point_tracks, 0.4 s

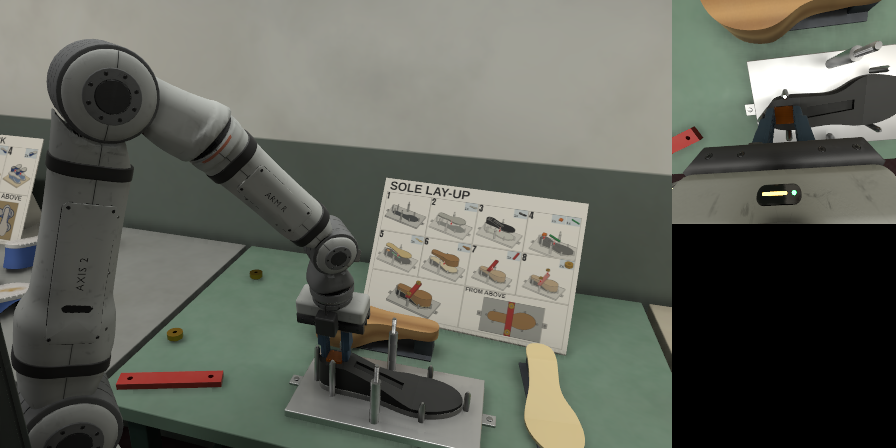R 0 216 932, 4 83 55, 95 13 -27, 26. Base. Camera 631, 2 -93 -38
0: (331.6, 296.4, 0.866)
1: (322.3, 347.1, 0.938)
2: (347.8, 352.3, 0.926)
base: (0.000, 0.000, 0.000)

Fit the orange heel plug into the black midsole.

0: (331.7, 293.7, 0.864)
1: (318.2, 343.9, 0.939)
2: (352.2, 350.8, 0.922)
